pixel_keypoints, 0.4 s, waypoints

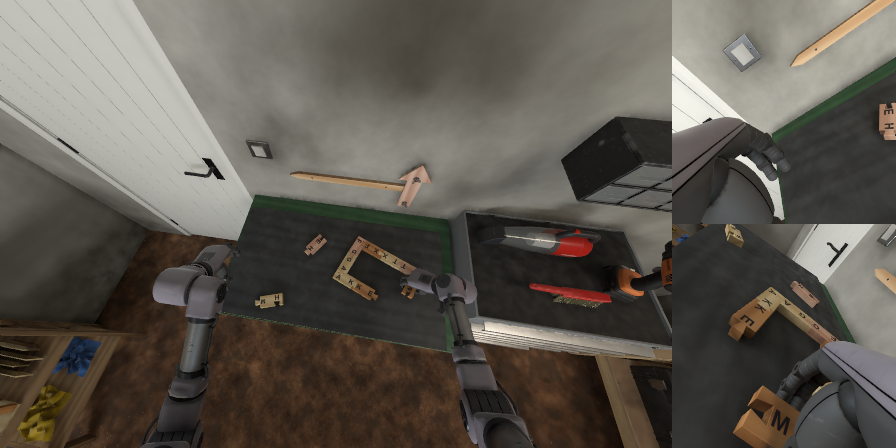R 301 259 906, 0 45 89, -84 -48 25, 40, tips 15 20 124, 23 74 126, 5 74 125, -12 43 56, -28 40 51. L -330 133 713, 0 46 89, 0 89 -46, 66, tips 15 -6 124, 24 -87 125, 5 -87 125, -11 -40 66, -27 -38 59. Base. Head 0 63. Camera 1846, 0 -45 -89

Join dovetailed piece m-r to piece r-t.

R582585507578599508567590504t501511498i499494499m500495499r500500500l500500500 L378542500393583497399540503t500500500i500500500m500500500r500500499l500500500 B500500500
